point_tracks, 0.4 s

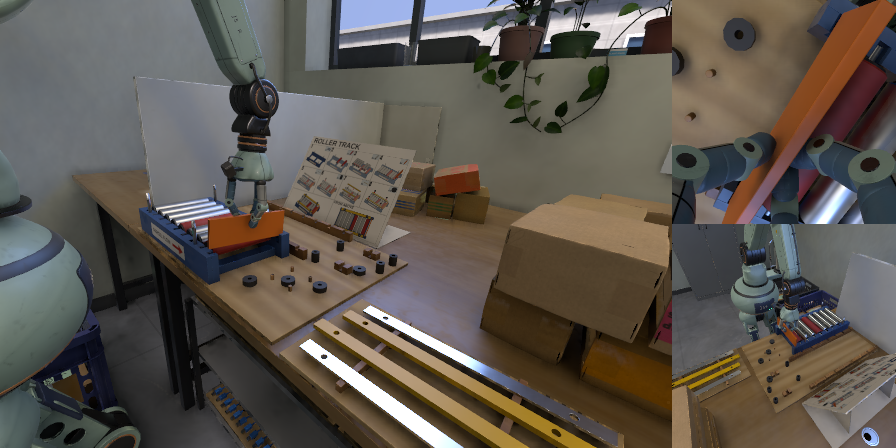R -192 -8 684, -11 96 24, -73 -24 63, 4, tips 0 -14 146, 7 5 144, -7 5 144. Base. Camera 1108, 6 -94 -34
0: (250.4, 164.2, 0.655)
1: (251.1, 220.6, 0.677)
2: (244.9, 218.0, 0.692)
3: (0.000, -0.014, 0.146)
4: (0.007, 0.005, 0.144)
5: (-0.007, 0.005, 0.144)
base: (0.000, 0.000, 0.000)

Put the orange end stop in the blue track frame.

0: (247.4, 170.6, 0.655)
1: (249.9, 226.2, 0.682)
2: (244.9, 224.0, 0.694)
3: (0.000, 0.002, 0.137)
4: (0.005, -0.006, 0.140)
5: (-0.004, -0.005, 0.140)
